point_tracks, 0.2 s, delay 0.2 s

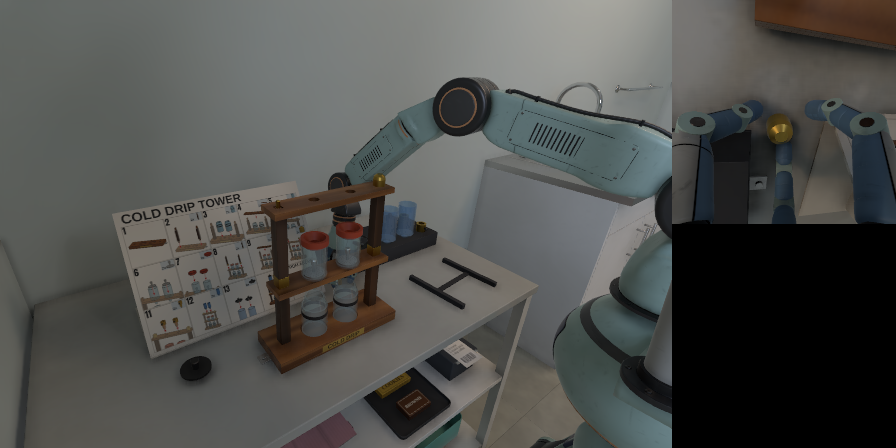R 7 147 983, -9 97 25, -97 -2 -24, 46, tips 0 -31 147, 27 16 146, -27 15 146. Base. Camera 568, 3 -91 -42
0: (341.5, 235.1, 0.953)
1: (349.3, 277.4, 0.991)
2: (325.6, 277.7, 0.975)
3: (0.000, -0.031, 0.147)
4: (0.027, 0.016, 0.146)
5: (-0.027, 0.015, 0.146)
base: (0.000, 0.000, 0.000)

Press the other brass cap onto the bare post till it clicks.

0: (341.0, 234.1, 0.960)
1: (346.9, 276.3, 0.997)
2: (327.0, 276.5, 0.983)
3: (0.000, -0.025, 0.147)
4: (0.023, 0.013, 0.147)
5: (-0.023, 0.013, 0.146)
